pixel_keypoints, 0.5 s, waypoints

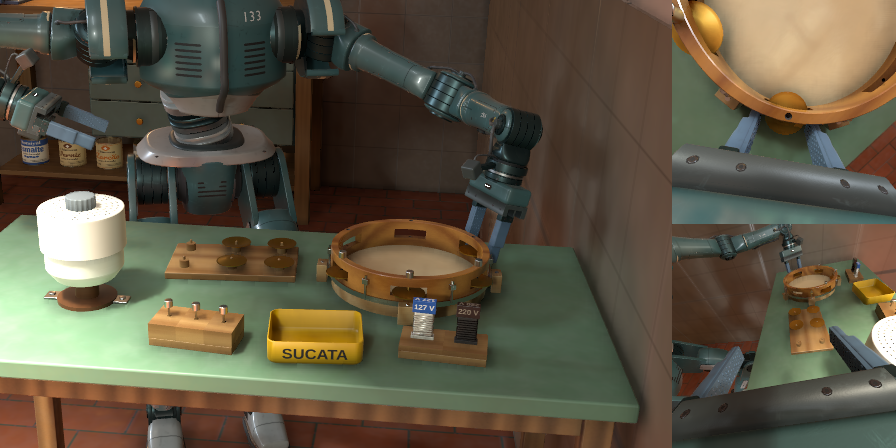R -401 -151 1501, 92 35 18, 6 33 -94, 110. L 242 41 1520, -26 94 23, -42 -33 84, 56. Base. Camera 612, 3 -93 -35

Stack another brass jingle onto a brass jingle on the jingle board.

R188322500 L673433505638521505664545505 B500500500
